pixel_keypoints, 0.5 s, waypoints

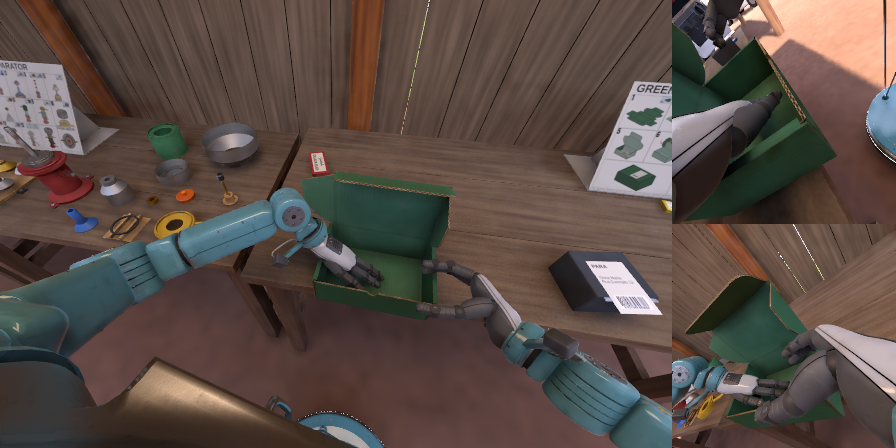R 160 108 454, -93 -10 36, 35 -60 72, 78, tips 15 0 125, 21 93 125, 4 94 125. L -2 132 613, -9 69 72, -99 -14 1, 30, tips 56 -104 74, 27 -144 97, 3 -153 102. Base. Head 20 50. Camera 1334, 0 -65 -76

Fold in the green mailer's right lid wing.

R670614498588625502592564494t500500500i500500500m500500500 L504541521488585513502588517t500500500i500501500m499523519 B500500500
